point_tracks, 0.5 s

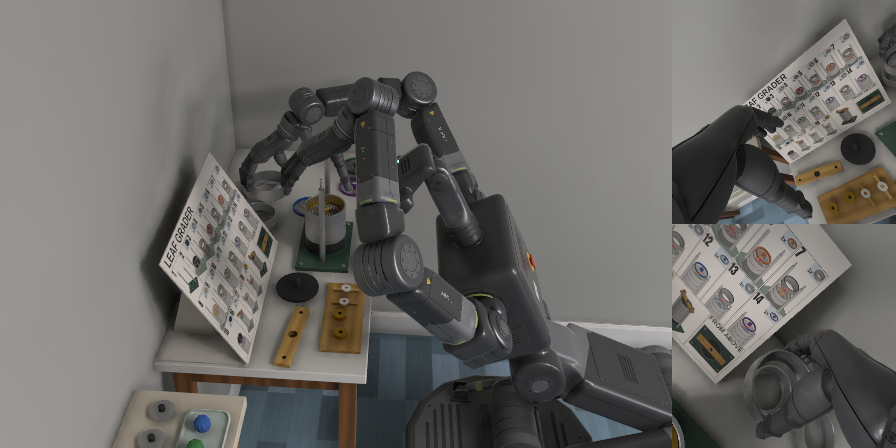R -169 -101 1816, 0 81 59, -98 13 -17, 93, tips 16 -9 124, 21 98 125, 4 100 125, -13 97 122, -27 95 107. L -35 -78 1437, 0 81 59, 100 4 -7, 96, tips 15 12 123, 21 -106 124, 4 -106 125, -13 -107 122, -28 -104 102. Base. Camera 1132, 0 -81 -59
0: (264.9, 140.6, 1.746)
1: (290.0, 179.9, 1.826)
2: (245.2, 185.3, 1.806)
3: (0.016, -0.009, 0.124)
4: (0.021, 0.098, 0.125)
5: (0.004, 0.100, 0.125)
6: (-0.013, 0.097, 0.122)
7: (-0.027, 0.095, 0.107)
10: (316.2, 130.2, 1.367)
11: (346.6, 184.9, 1.434)
12: (288.4, 182.6, 1.441)
13: (0.015, 0.012, 0.123)
14: (0.021, -0.106, 0.124)
15: (0.004, -0.106, 0.125)
16: (-0.013, -0.107, 0.122)
17: (-0.028, -0.104, 0.102)
base: (0.000, 0.000, 0.000)

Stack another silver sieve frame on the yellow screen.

0: (294.5, 138.4, 1.678)
1: (316.4, 182.9, 1.746)
2: (275.8, 181.4, 1.751)
3: (0.015, 0.039, 0.124)
4: (0.020, 0.070, 0.127)
5: (0.004, 0.084, 0.125)
6: (-0.012, 0.088, 0.122)
10: (315.8, 130.5, 1.367)
11: (346.3, 185.1, 1.434)
12: (288.0, 182.9, 1.441)
